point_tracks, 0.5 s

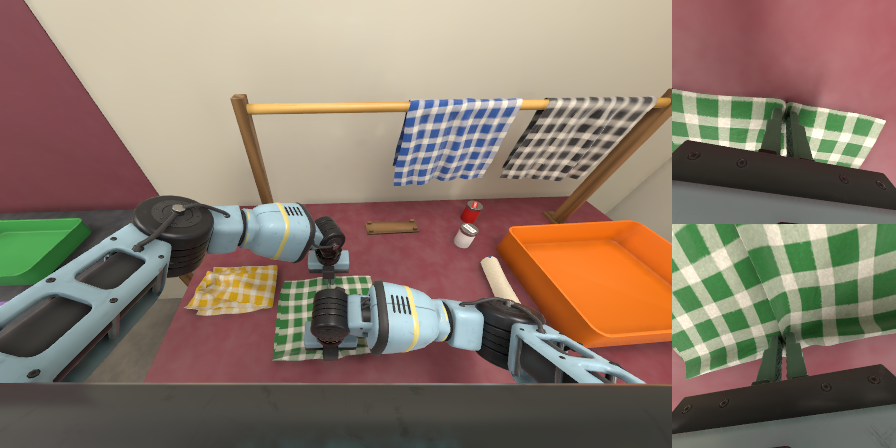R -13 313 559, -1 71 71, 100 0 2, 7. L -20 175 697, 1 72 70, 100 -1 0, 8. Base. Head 0 45. Camera 1430, 0 -71 -70
0: (329.7, 330.6, 0.474)
1: (324.3, 348.3, 0.559)
2: (335.3, 348.1, 0.560)
10: (327.5, 255.7, 0.613)
11: (333.2, 279.3, 0.697)
12: (324.2, 279.4, 0.697)
base: (0.000, 0.000, 0.000)
head: (0.001, 0.782)

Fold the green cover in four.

0: (329.6, 329.8, 0.472)
1: (324.8, 347.7, 0.556)
2: (334.7, 347.6, 0.557)
10: (327.4, 255.3, 0.612)
11: (333.2, 279.0, 0.696)
12: (324.1, 279.1, 0.696)
